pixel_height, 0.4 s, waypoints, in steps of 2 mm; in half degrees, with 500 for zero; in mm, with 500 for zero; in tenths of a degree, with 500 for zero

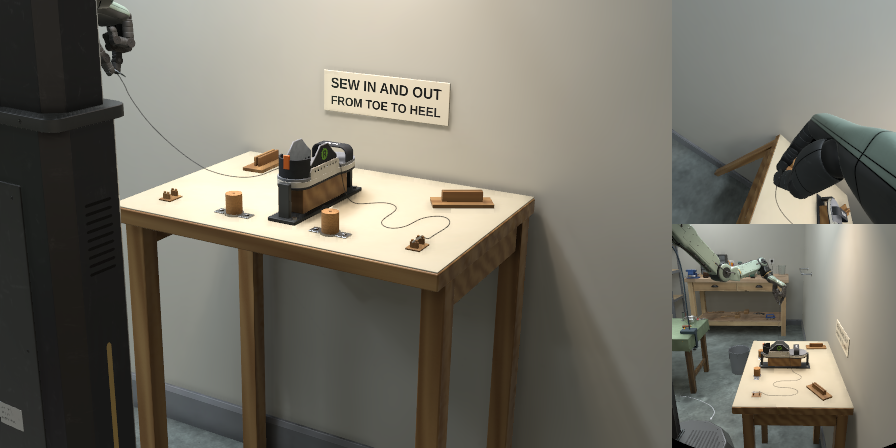R -460 345 1998, 19 97 -12, 58 -1 82, 0, tips 19 48 148, 22 66 150, 8 53 81, -14 50 72. Base. Camera 1380, 0 33 95, 100 -1 0

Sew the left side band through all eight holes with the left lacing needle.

R149080503484500498500t501504499i501496499m500500500r500500500
